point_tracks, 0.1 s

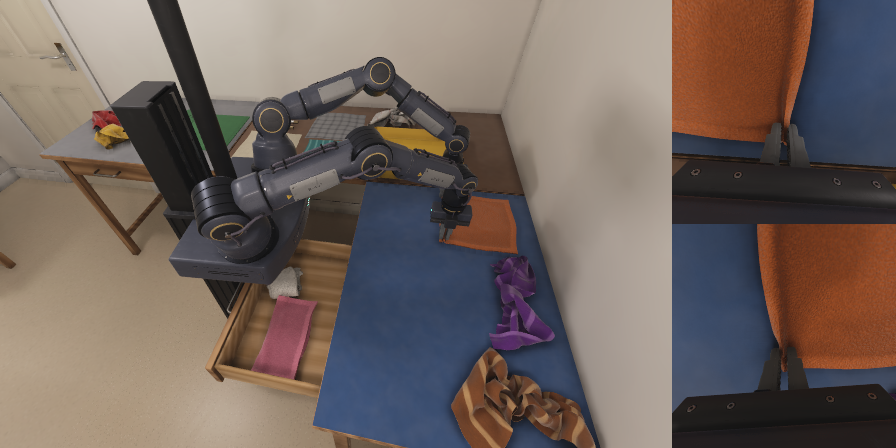R 346 36 1015, 5 69 72, 97 12 -19, 8. L 392 -110 1152, 5 69 72, -98 -12 19, 7. Base. Camera 1589, -5 -69 -72
0: (451.4, 206.9, 0.929)
1: (438.9, 233.7, 1.018)
2: (447.9, 234.8, 1.013)
10: (449.9, 165.6, 1.066)
11: (439.1, 192.4, 1.155)
12: (446.9, 193.2, 1.150)
base: (0.000, 0.000, 0.000)

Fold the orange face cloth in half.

0: (450.2, 205.5, 0.926)
1: (437.6, 232.5, 1.015)
2: (446.8, 233.6, 1.010)
10: (448.9, 164.4, 1.064)
11: (437.9, 191.3, 1.153)
12: (445.9, 192.1, 1.148)
